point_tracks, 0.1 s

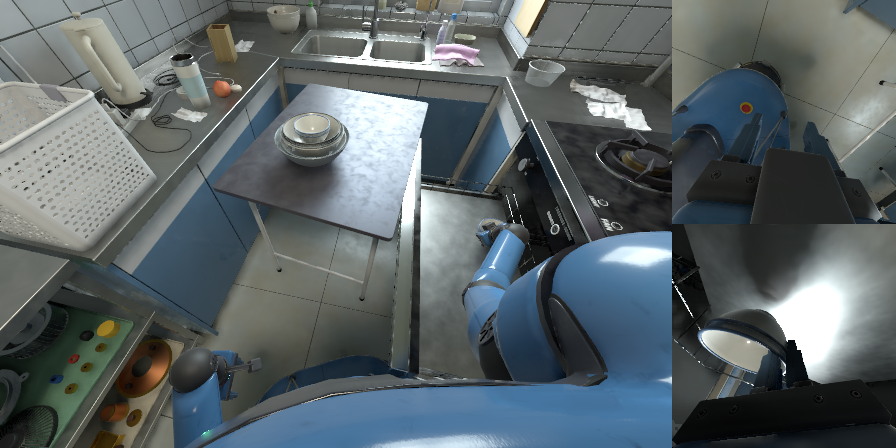R 582 42 971, 15 3 99, -88 45 13, 12. L -266 403 637, 0 59 81, 0 -81 59, 60. Base. Head -15 53. Camera 878, 0 -60 -80
0: (496.3, 234.1, 0.853)
1: (485.1, 231.8, 0.969)
2: (477.4, 235.4, 0.973)
10: (215.1, 373.3, 0.540)
11: (236.7, 359.9, 0.661)
12: (229.3, 396.2, 0.614)
base: (0.000, 0.000, 0.000)
head: (-0.261, 0.925)

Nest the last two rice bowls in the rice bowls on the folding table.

0: (501.7, 226.4, 0.817)
1: (488.1, 225.5, 0.934)
2: (483.0, 227.9, 0.937)
10: (214.8, 373.6, 0.540)
11: (236.6, 360.0, 0.660)
12: (229.1, 396.3, 0.614)
